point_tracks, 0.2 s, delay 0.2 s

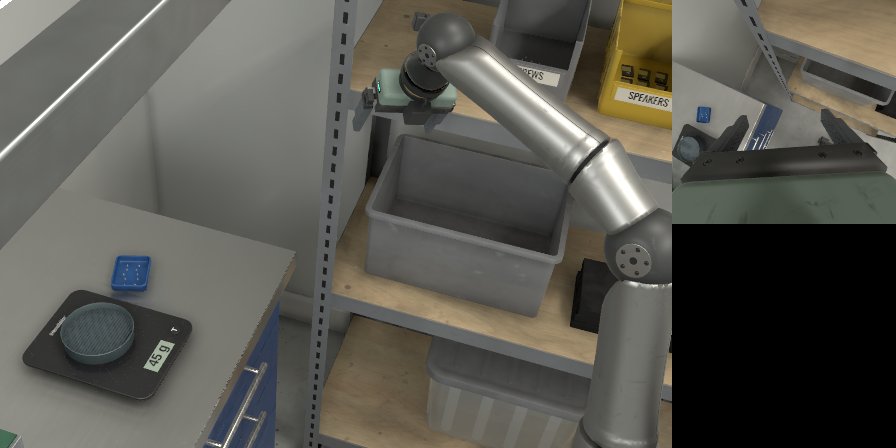R 89 -155 1317, -24 36 90, 96 -1 26, 105. Camera 1065, 7 -75 -66
0: (418.8, 82.1, 1.209)
1: (354.1, 121.1, 1.300)
2: (431.2, 122.7, 1.333)

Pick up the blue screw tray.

0: (350.7, 109.8, 1.216)
1: (281.7, 124.2, 1.303)
2: (356.6, 121.4, 1.351)
